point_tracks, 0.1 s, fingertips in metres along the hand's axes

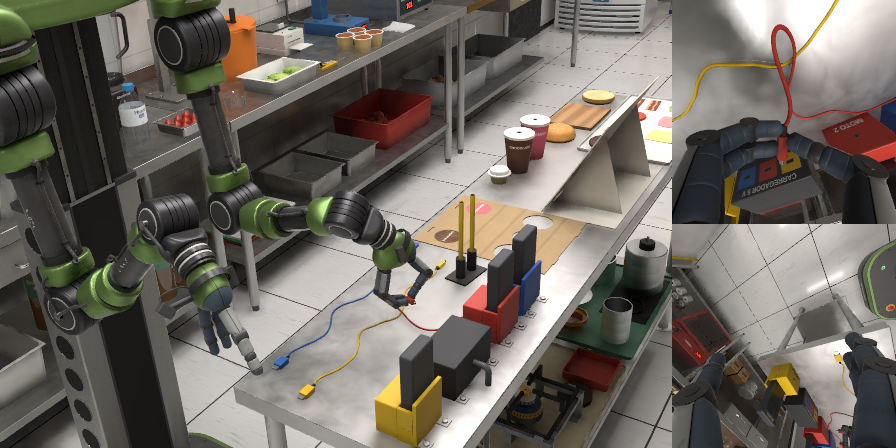R -155 202 1221, 32 91 27, -49 -9 87, 126, tips 0 -75 146, 12 74 147, -12 74 147. L 148 158 1595, 29 91 31, 89 -37 27, 4, tips 0 11 128, 12 -10 130, -12 -12 130. Base. Camera 965, -7 -88 -47
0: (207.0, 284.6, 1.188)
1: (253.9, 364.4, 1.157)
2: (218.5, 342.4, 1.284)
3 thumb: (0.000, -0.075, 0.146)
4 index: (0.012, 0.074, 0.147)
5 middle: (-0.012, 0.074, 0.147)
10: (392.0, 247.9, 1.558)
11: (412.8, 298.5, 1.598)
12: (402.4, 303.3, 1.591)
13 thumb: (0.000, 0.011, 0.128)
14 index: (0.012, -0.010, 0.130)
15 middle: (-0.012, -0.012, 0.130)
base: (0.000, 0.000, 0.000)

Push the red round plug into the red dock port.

0: (206.9, 284.6, 1.188)
1: (253.7, 364.5, 1.157)
2: (218.4, 342.5, 1.284)
10: (405.8, 243.1, 1.578)
11: (420.8, 292.6, 1.627)
12: (413.5, 296.8, 1.618)
13 thumb: (0.000, 0.005, 0.124)
14 index: (0.012, -0.005, 0.128)
15 middle: (-0.012, -0.006, 0.128)
